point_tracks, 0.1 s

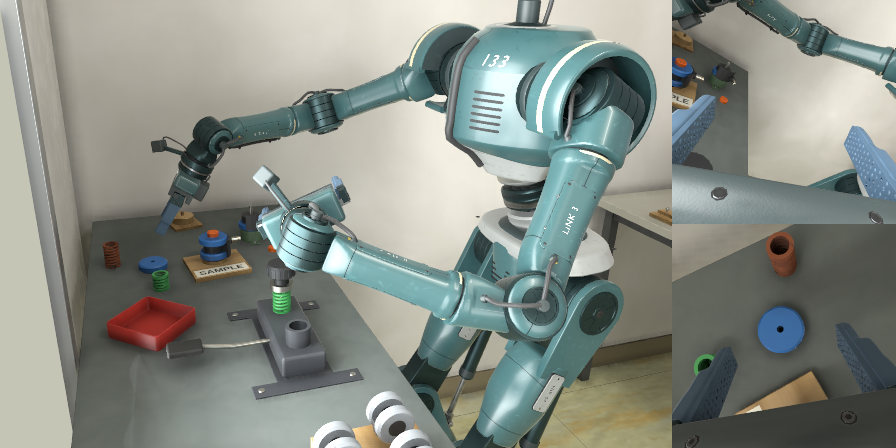R -357 -7 1302, -52 82 24, -13 -35 93, 84. L -54 -39 986, -7 -30 95, 91 -41 -6, 110. Base. Camera 574, 1 -93 -36
0: (190.8, 171.4, 1.273)
1: (160.6, 228.6, 1.253)
2: (167.0, 211.2, 1.350)
10: (303.1, 220.7, 0.872)
11: (338.5, 181.5, 0.982)
12: (264.0, 215.5, 0.990)
base: (0.000, 0.000, 0.000)

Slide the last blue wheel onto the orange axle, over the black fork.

0: (184.2, 183.9, 1.269)
1: (152.7, 240.9, 1.250)
2: (160.6, 222.7, 1.347)
10: (303.2, 220.7, 0.872)
11: (338.6, 181.4, 0.982)
12: (264.1, 215.4, 0.990)
